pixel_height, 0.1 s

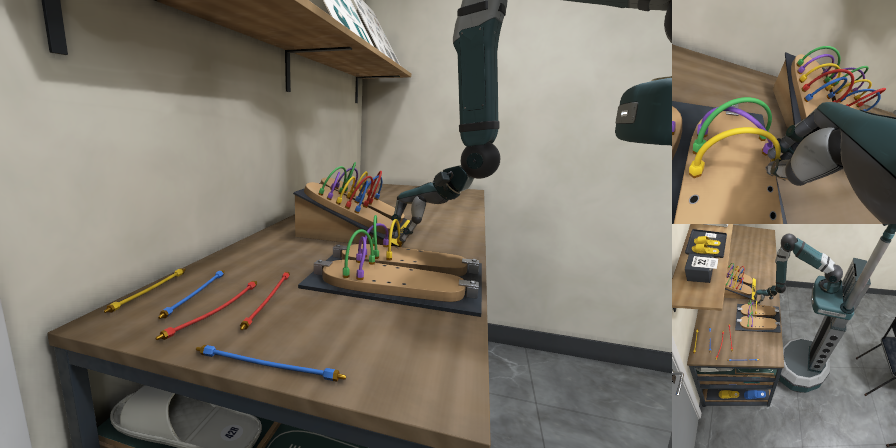R 151 246 883, -31 95 -7, -58 -13 81, 2, tips 16 36 125, 25 53 126, 6 55 126. Base. Camera 307, 0 25 97, 100 -1 0

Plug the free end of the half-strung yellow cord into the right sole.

R399235057500500500498t501513496i498492497m500493497 B500500500
